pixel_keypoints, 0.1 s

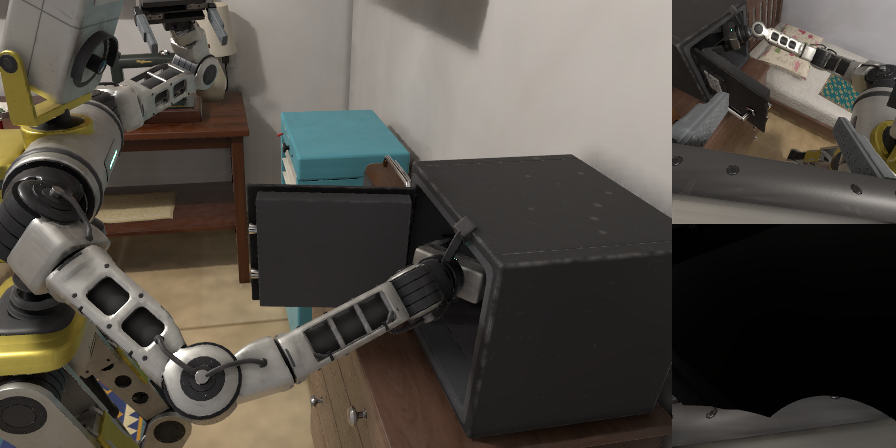R 230 54 917, 61 -17 78, 78 31 -54, 110. L -251 -313 972, 43 81 -40, -87 25 -43, 110. Camera 661, 3 -88 -47

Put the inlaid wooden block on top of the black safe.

R621574516618526513691566514 L331158500
